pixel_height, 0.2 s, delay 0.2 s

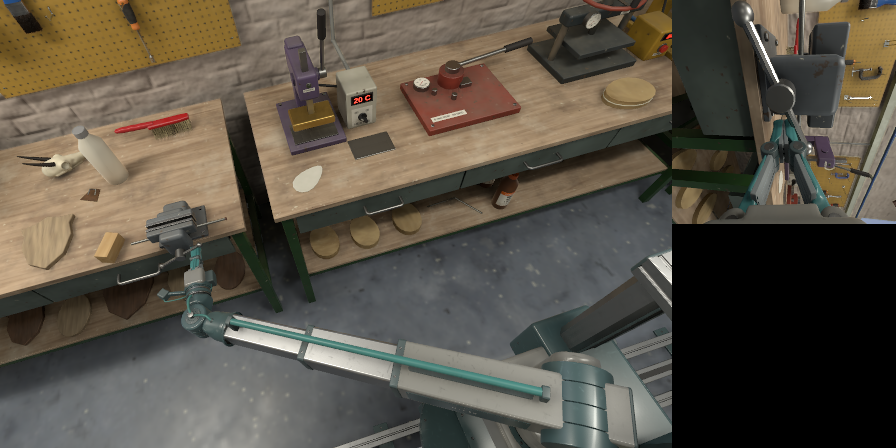R -468 944 529, -29 11 95, -4 -99 10, 0. Base. Camera 991, -5 84 54, 100 6 0

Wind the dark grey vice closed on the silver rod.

R166248095502501501501 B500500499
